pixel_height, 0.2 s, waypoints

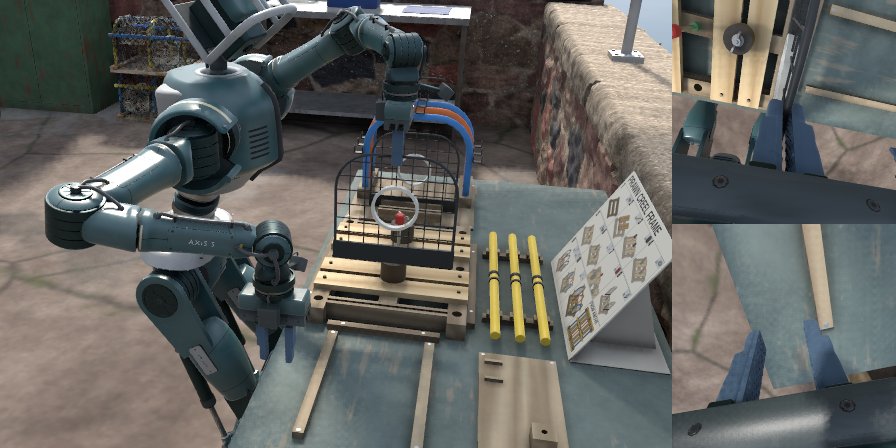R -89 706 971, 2 100 0, 98 -2 -20, 34. L 127 462 1274, 0 100 -1, -19 -1 -98, 5. Base. Camera 826, 1 43 90, 100 -2 0

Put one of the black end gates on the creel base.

R276351121 L395179323500500500495 B500500500
